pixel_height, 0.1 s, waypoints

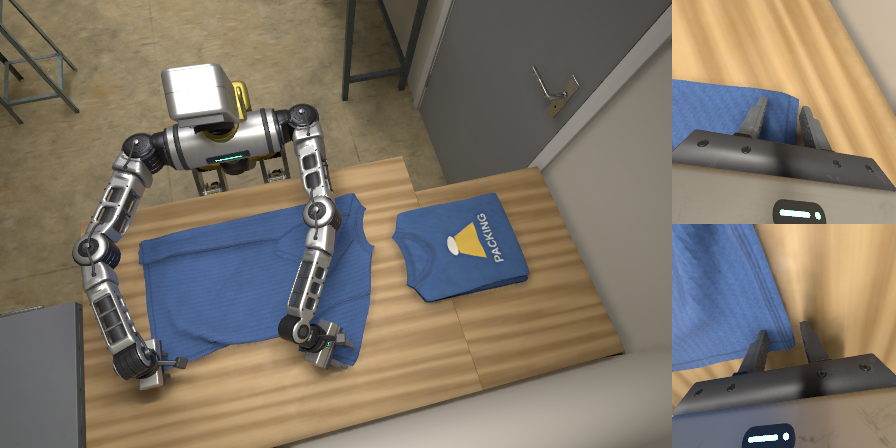R -422 1209 80, -1 100 3, 24 3 -97, 44. L 60 1205 107, 63 75 -22, -36 2 -93, 46. Base. Camera 1223, 2 93 38, 100 -3 0

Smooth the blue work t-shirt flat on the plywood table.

R163364011500500500496 L346354017500501500497 B500500500
